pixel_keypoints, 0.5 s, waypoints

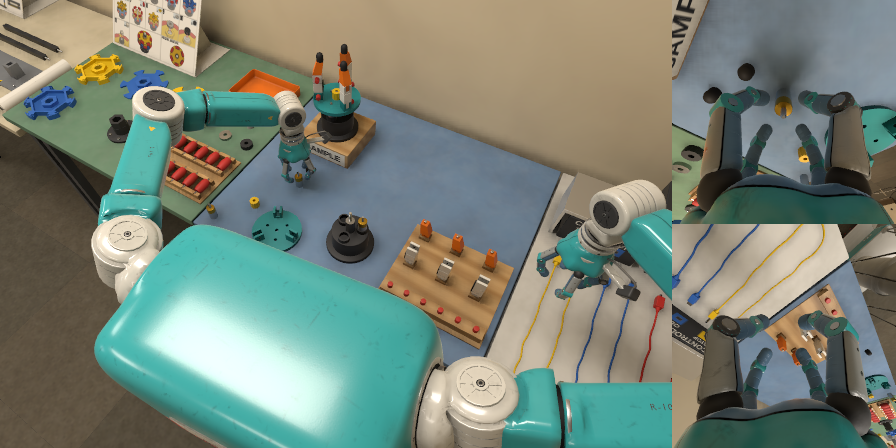R 415 98 781, 2 57 82, -91 -33 25, 46, tips 0 -30 123, 29 0 123, 0 29 123, -29 0 123. L -105 -143 1174, 3 57 82, 84 43 -33, 46, tips 0 30 123, 29 0 123, 0 -29 123, -29 0 123. Base. Camera 932, -2 -57 -82

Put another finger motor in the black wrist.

R755528498745590498705569500t500500500i500500500m500500500r500500500 L457382515467432518457424509t500485499i484500498m500515498r516500498 B499500500
